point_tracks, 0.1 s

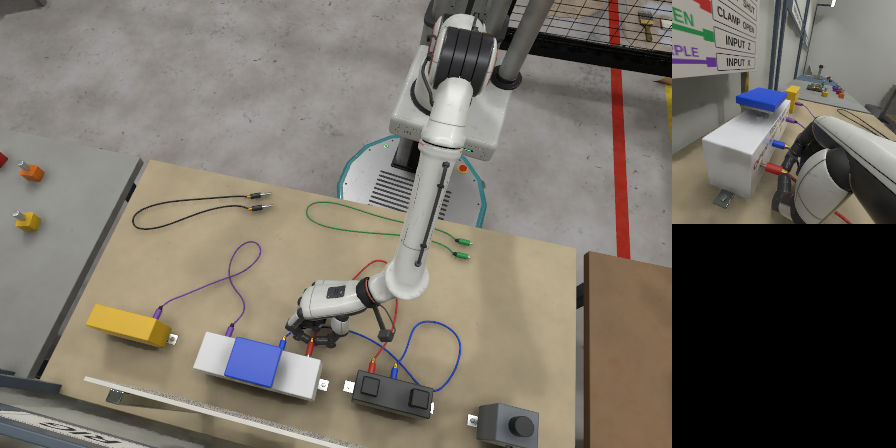R -58 274 1006, -26 75 61, -96 -29 -4, 0, tips 24 55 153, 26 78 156, 9 61 97, -14 57 87, -30 57 78. Base. Camera 1875, -1 -43 -90
0: (322.3, 308.7, 0.933)
1: (314.1, 342.7, 1.007)
2: (305.8, 340.2, 1.006)
3: (0.024, 0.055, 0.153)
4: (0.026, 0.078, 0.156)
5: (0.009, 0.061, 0.097)
6: (-0.014, 0.057, 0.087)
7: (-0.030, 0.057, 0.078)
base: (0.000, 0.000, 0.000)

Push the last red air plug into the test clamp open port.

0: (321.0, 315.4, 0.925)
1: (312.9, 349.3, 0.998)
2: (304.5, 346.9, 0.997)
3: (0.028, 0.076, 0.142)
4: (0.031, 0.056, 0.142)
5: (0.009, 0.061, 0.093)
6: (-0.014, 0.058, 0.083)
7: (-0.030, 0.058, 0.075)
